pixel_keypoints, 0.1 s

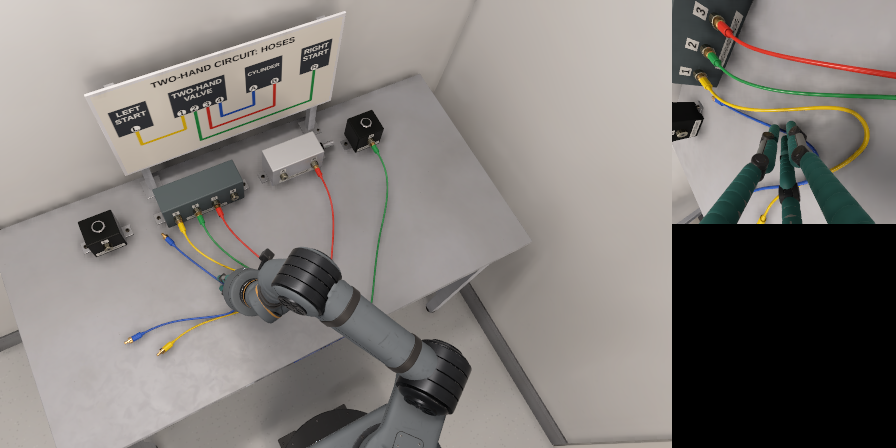R -270 144 1336, -48 -1 88, 86 -20 47, 14. Camera 1326, 11 -39 -91

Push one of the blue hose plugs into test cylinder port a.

R405595502382590501398584503
